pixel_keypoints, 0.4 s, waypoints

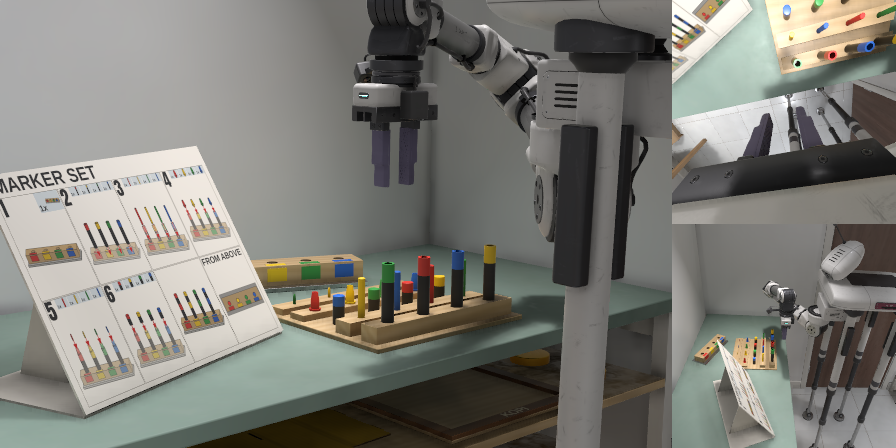R 76 -62 1454, -1 99 16, 75 -10 65, 34. Base. Camera 429, 1 -99 -17

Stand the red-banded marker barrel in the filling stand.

R577340556561472557588467555 B500500500
